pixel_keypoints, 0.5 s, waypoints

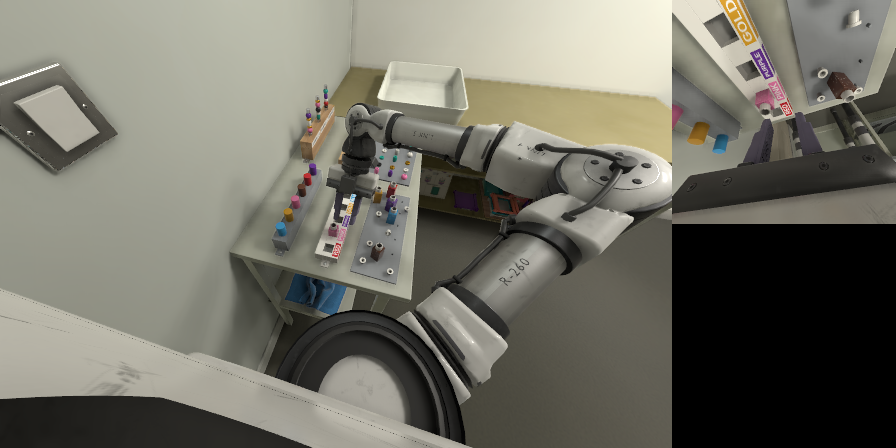R 22 -18 569, -17 87 46, 92 31 -25, 32. Camera 543, 0 -61 -79

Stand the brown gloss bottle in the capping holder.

R554468355535511455552529436
